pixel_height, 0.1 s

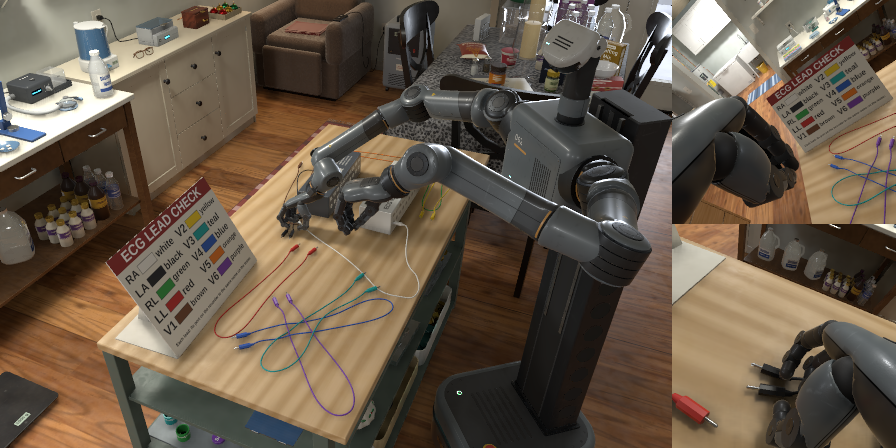R -137 1111 1573, -6 95 -31, -88 10 47, 11, tips 17 27 108, 26 66 109, 6 44 75, -13 40 67. L 33 703 1018, -18 98 5, 94 19 -29, 0, tips 16 -42 122, 24 -52 125, 6 -51 124, -13 -52 121. Base. Camera 1129, 0 57 82, 100 0 0

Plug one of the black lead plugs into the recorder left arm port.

R293230013500501500499t500500500i500500500m500500500r500500500 L352222425t500500500i500502499m500500499r500500500 B500500500
